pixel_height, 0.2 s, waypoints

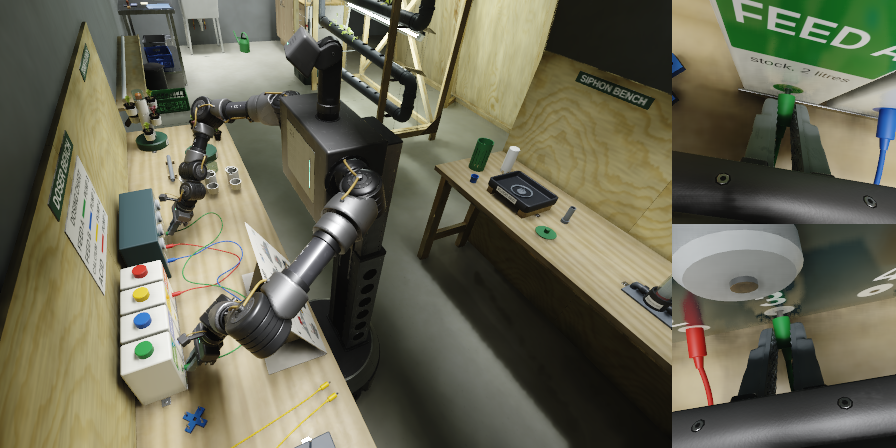R -618 1011 1061, -52 82 -24, -42 0 91, 13. L -366 1012 500, -53 82 -24, -41 0 91, 13. Base. Camera 1071, 4 66 75, 100 -6 0

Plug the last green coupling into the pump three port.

R169230060499500501487 L187364060500500501487 B500500500
